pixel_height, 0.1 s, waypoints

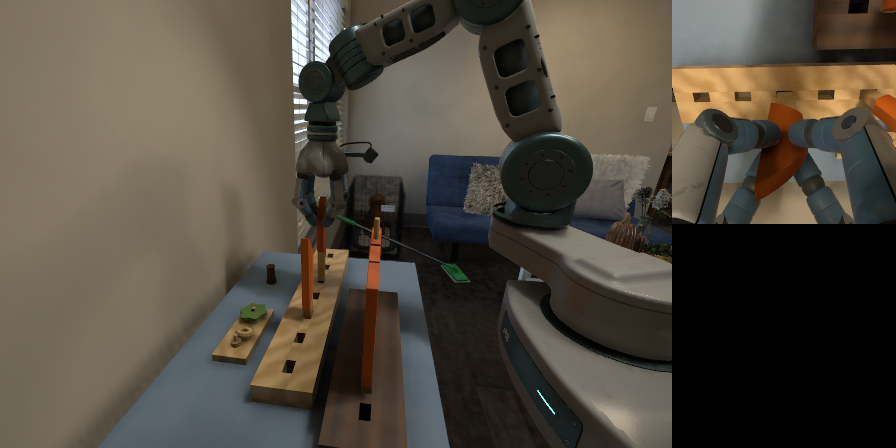R -27 221 652, -1 100 0, -81 -1 -58, 17, tips 0 -17 156, 19 0 156, 0 19 157, -19 0 157. Base. Camera 405, 1 34 94, 100 -1 0

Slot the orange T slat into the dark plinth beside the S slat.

R321207205500521500486t500523486i468500478m500467477r533500477 B500500500
